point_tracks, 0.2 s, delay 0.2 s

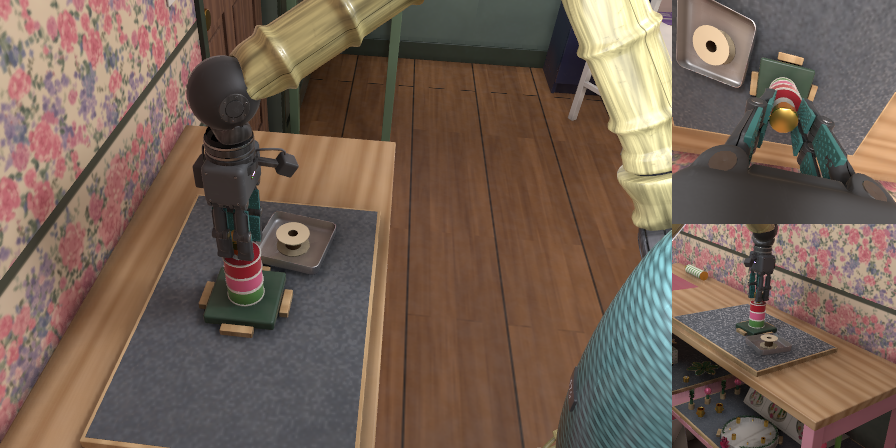R -139 20 846, -2 76 65, -18 63 -75, 31. Camera 730, 2 -75 -66
0: (231.4, 168.7, 0.768)
1: (244.2, 225.7, 0.865)
2: (233.4, 248.8, 0.827)

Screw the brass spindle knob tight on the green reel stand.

0: (231.1, 169.3, 0.768)
1: (252.9, 232.2, 0.855)
2: (224.4, 242.0, 0.838)
